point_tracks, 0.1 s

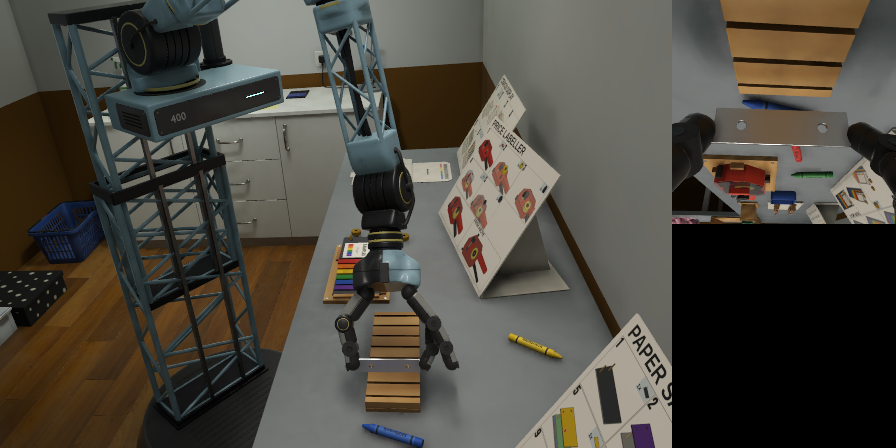R 88 218 935, 3 99 -12, 99 -5 -15, 95, tips 0 -62 176, 30 96 176, 0 56 178, -30 97 175. Camera 704, -9 -89 -44
0: (386.1, 282.3, 0.949)
1: (354.2, 356.3, 0.943)
2: (424.3, 355.4, 0.926)
3: (0.000, -0.062, 0.176)
4: (0.030, 0.096, 0.176)
5: (0.000, 0.056, 0.178)
6: (-0.030, 0.097, 0.175)

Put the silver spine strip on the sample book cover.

0: (381.4, 266.2, 0.961)
1: (355.6, 337.1, 0.973)
2: (414.6, 336.1, 0.958)
3: (0.000, -0.053, 0.176)
4: (0.030, 0.095, 0.176)
5: (0.000, 0.043, 0.177)
6: (-0.030, 0.094, 0.177)
